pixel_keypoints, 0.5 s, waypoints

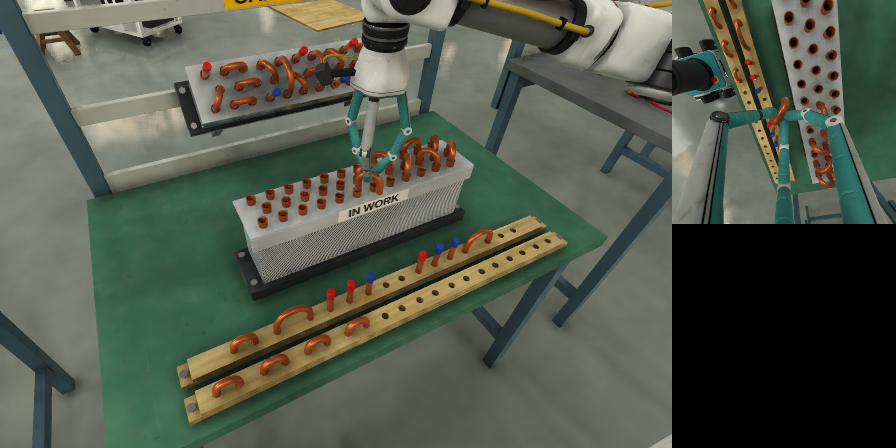R 58 -92 644, -2 71 70, 29 -67 69, 9, tips 0 -18 199, 6 4 200, -7 4 199. Base. Camera 620, 2 -71 -70

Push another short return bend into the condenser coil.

R519310594512406588519396578t500503499i499498500m500498500
